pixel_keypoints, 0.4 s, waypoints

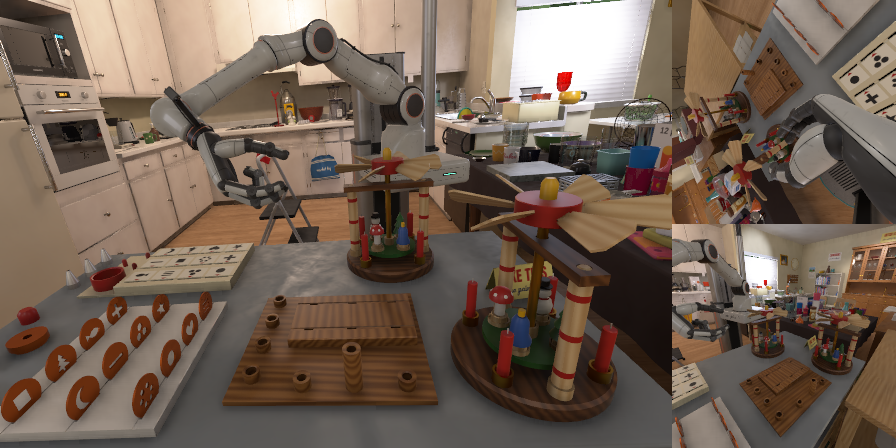R -125 -114 724, 100 4 -4, -5 98 -18, 50, tips 21 30 177, 34 102 178, 9 102 178, -14 57 94, -30 56 84. Base. Camera 371, -8 -93 -35

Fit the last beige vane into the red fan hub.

done
